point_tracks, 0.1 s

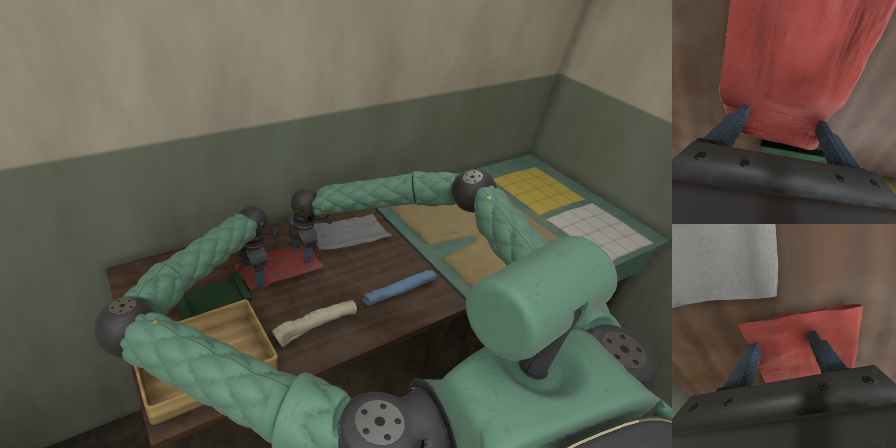R -112 95 1582, -8 77 63, 48 59 -65, 66. L -260 154 1490, -9 78 62, 48 58 -66, 92. Camera 1073, 7 -78 -62
0: (303.0, 223.7, 1.506)
1: (296.0, 243.3, 1.610)
2: (307.1, 259.5, 1.554)
10: (251.7, 243.1, 1.416)
11: (259.2, 283.5, 1.453)
12: (246.3, 260.5, 1.527)

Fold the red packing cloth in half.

0: (303.0, 223.9, 1.507)
1: (296.0, 243.5, 1.611)
2: (307.1, 259.6, 1.555)
10: (251.4, 242.9, 1.418)
11: (258.9, 283.2, 1.456)
12: (246.0, 260.2, 1.530)
